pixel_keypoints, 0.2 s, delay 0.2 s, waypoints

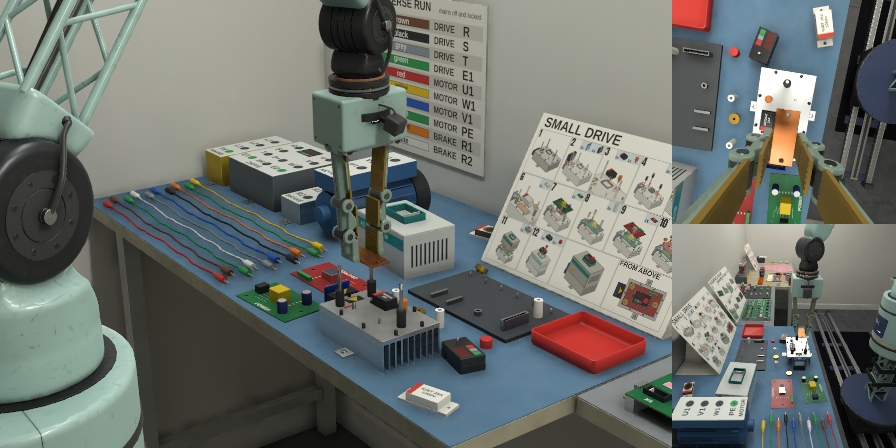R 41 28 1586, 3 93 36, -82 23 -53, 33. Base. Camera 734, -3 -94 -34

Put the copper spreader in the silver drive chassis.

R526478502538582500515593502 B500500500
